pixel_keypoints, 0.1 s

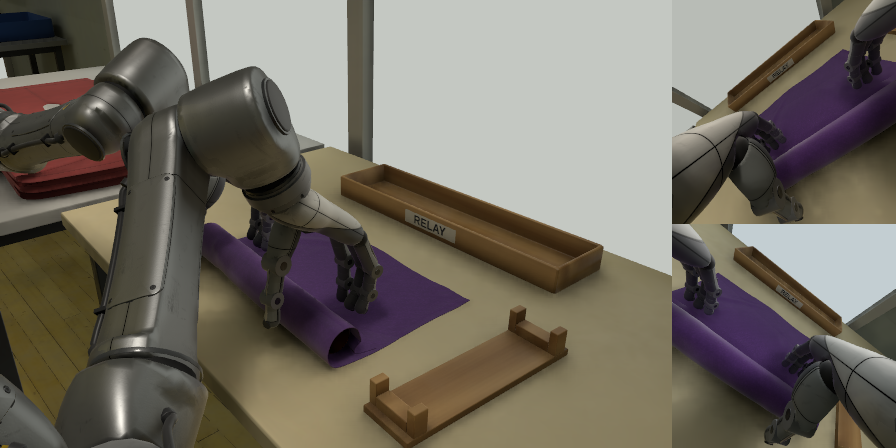R -29 86 670, -11 94 33, 80 -11 60, 87, tips 10 0 134, 25 105 135, 7 102 136, -12 102 132. L -140 27 804, -11 94 33, -79 11 -60, 87, tips 10 0 134, 25 -104 135, 7 -102 135, -11 -102 132. Base. Camera 390, -2 -91 -42

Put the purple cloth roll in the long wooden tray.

R474451485435629505518579499t499499500i500499500m500501500r500500500 L388388487358537505433501499t500501500i500501500m500499500r500499500 B500500500
